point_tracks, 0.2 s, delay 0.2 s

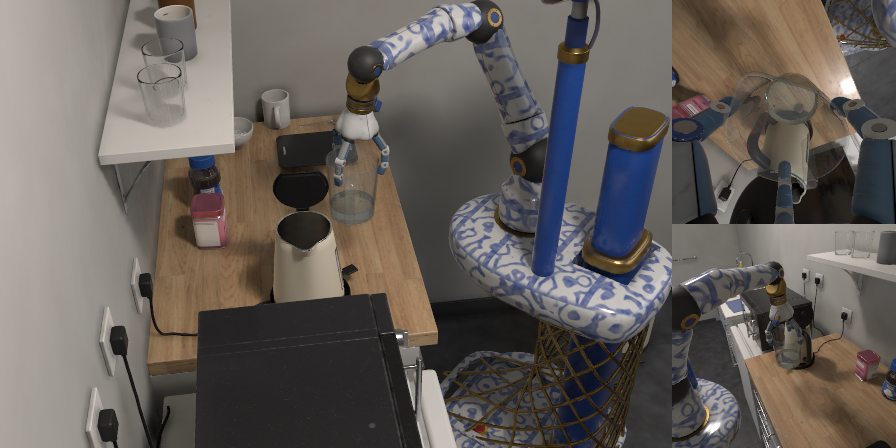R 35 -127 1873, -10 79 61, 53 56 -64, 111, tips 0 -64 147, 56 33 147, -54 32 147. Camera 1290, -4 -79 -61
0: (357.1, 118.9, 1.800)
1: (335.2, 150.6, 1.915)
2: (367.2, 181.2, 1.831)
3: (0.000, -0.064, 0.147)
4: (0.056, 0.033, 0.147)
5: (-0.054, 0.032, 0.147)

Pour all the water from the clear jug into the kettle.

0: (374.6, 111.2, 1.716)
1: (358.1, 146.5, 1.831)
2: (373.1, 176.4, 1.742)
3: (0.000, -0.051, 0.148)
4: (0.035, 0.022, 0.147)
5: (-0.033, 0.021, 0.146)
